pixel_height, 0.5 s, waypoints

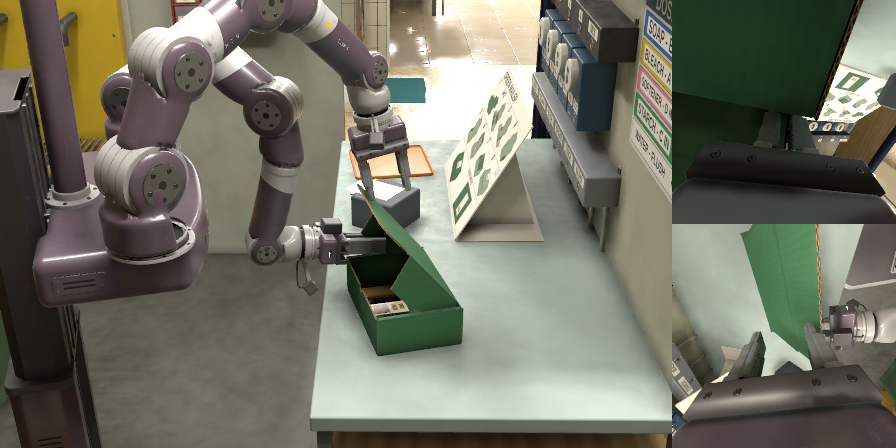R 73 658 1473, 17 98 5, -97 18 -18, 56. L 56 804 1539, 96 14 24, -24 5 97, 16. Base. Camera 909, -1 44 90, 100 3 0

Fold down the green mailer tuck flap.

R387185251498497500500 L350242111500505504484 B500500500
